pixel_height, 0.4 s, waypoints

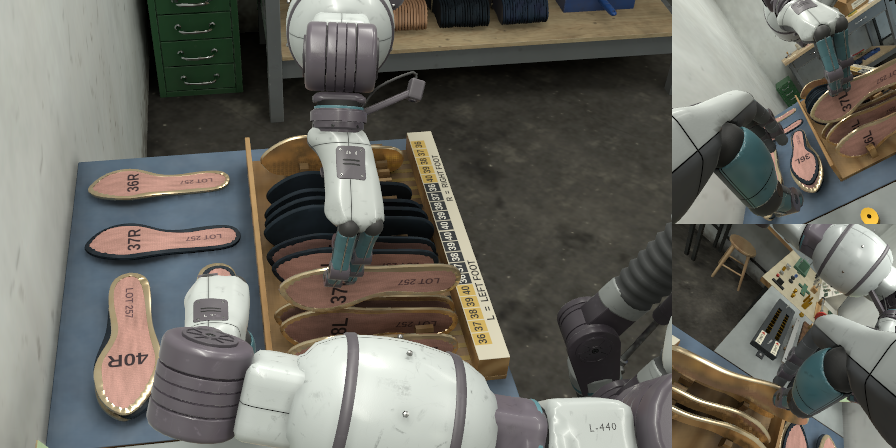R 15 812 857, -14 99 -3, 13 -1 -99, 2, tips 21 45 154, 30 67 156, 5 69 155. L -114 821 723, -4 94 34, 13 34 -93, 66, tips 21 -14 153, 29 -101 155, 5 -101 155. Base. Camera 993, 0 66 75, 100 -1 0

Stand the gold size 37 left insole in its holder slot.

R351268174494505514498t503519494i499485494m500495498 L228351173500500500477t500487500i500512500m500513500 B500500500
